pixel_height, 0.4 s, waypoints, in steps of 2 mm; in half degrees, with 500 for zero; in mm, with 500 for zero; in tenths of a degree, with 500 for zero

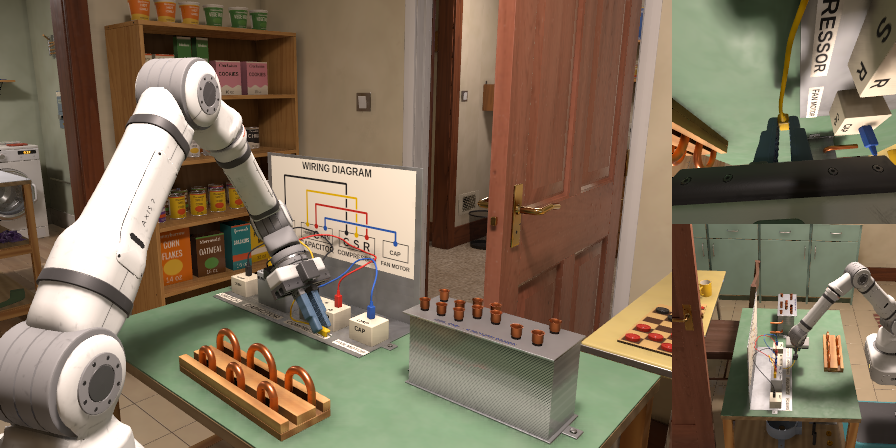R -34 424 998, 43 79 -44, 72 0 70, 11. Base. Camera 1296, 0 23 97, 100 1 0

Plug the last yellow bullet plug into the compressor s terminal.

R314294461525514522489 B501500500
